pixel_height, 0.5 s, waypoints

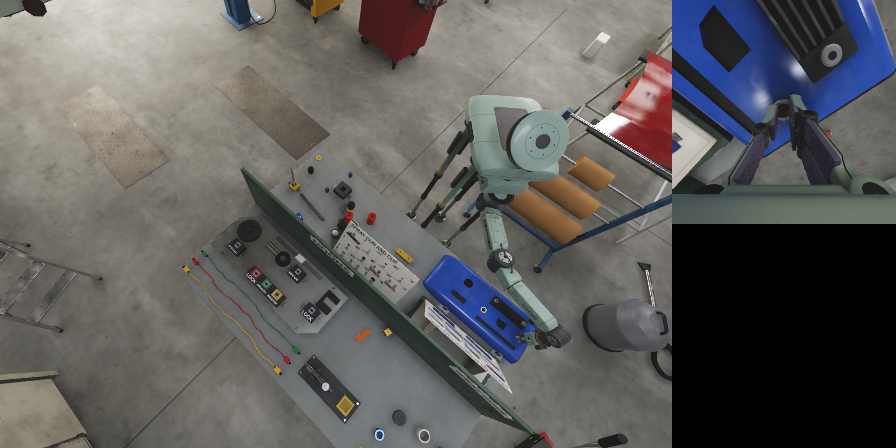R 958 1484 53, 0 100 0, 99 0 12, 14. Base. Camera 1581, 4 92 39, 100 -5 0

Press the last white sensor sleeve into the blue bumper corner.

R518338083500500500500 B500500500
